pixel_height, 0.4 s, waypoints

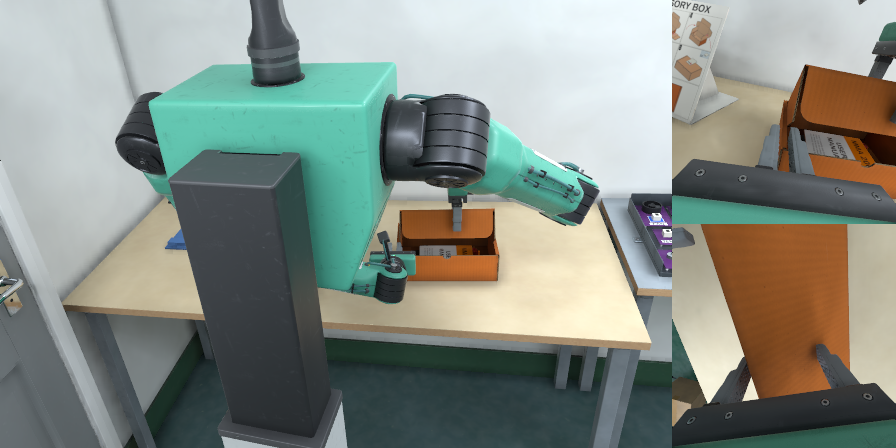R 254 768 1309, -1 100 -4, 14 4 99, 80. L 81 801 1241, 13 16 98, 99 0 -13, 12. Base. Camera 925, -5 50 87, 100 9 0

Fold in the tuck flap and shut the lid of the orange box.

R455219154503500499499 L356249132508507515500 B500500500
